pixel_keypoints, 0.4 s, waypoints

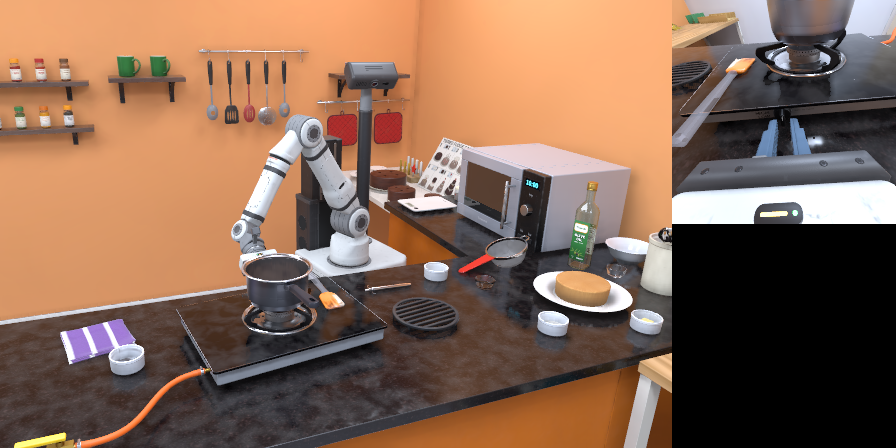R -184 178 1595, 42 67 -61, -88 14 -46, 17. Base. Camera 740, 2 -94 -33

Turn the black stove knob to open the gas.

R423552494443596494431600494 B500500500
